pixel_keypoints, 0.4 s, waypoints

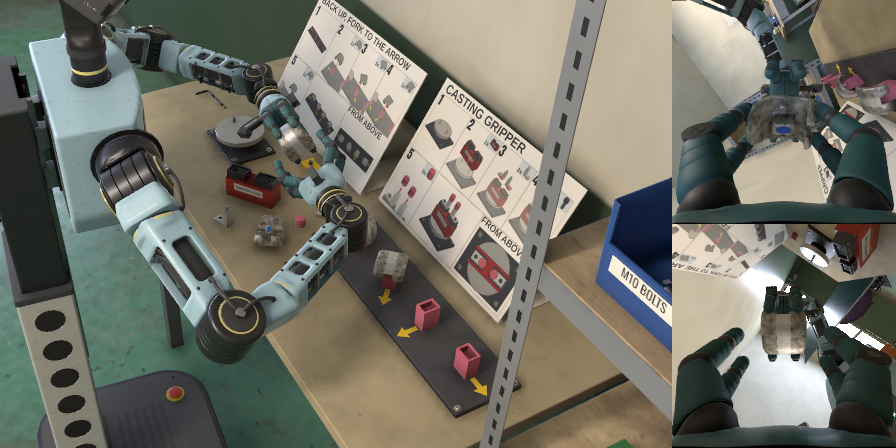R -60 -129 1725, -38 -61 70, -82 57 6, 83, tips 18 -49 131, 19 50 131, -19 49 131, -19 -49 131. L -80 -162 1761, 37 61 -70, 44 55 71, 61, tips 19 38 131, 19 -39 131, -19 -39 131, -19 38 131. Base. Camera 2116, 3 -76 -65

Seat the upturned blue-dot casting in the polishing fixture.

R491454499489377499447421499t500500500i500500500m500500500r500499500 L438327499466390496450360502t500475495i500537490m500536490r500463489 B483406499
